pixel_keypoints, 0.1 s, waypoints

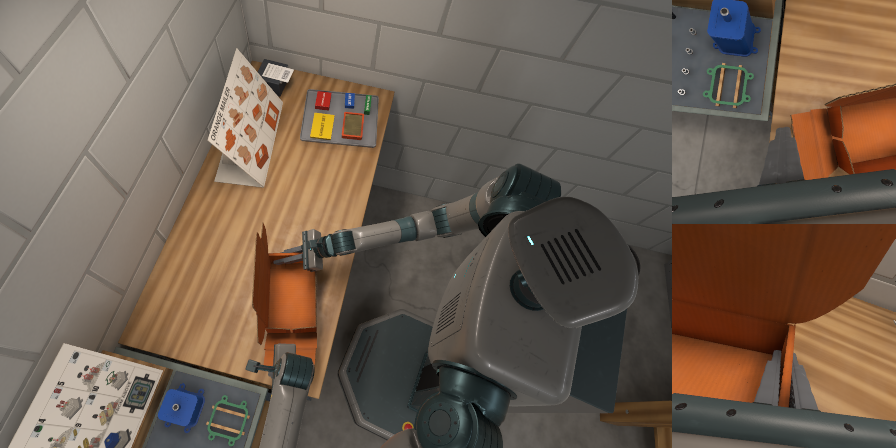R -197 120 1369, -85 24 46, -7 -93 37, 11. L -172 406 1094, -32 33 89, 0 -94 35, 0. Base. Camera 1329, 4 -43 -90

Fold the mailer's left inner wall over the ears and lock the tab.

R473542517444555514444546511 L447737504435730501435742501 B500500500
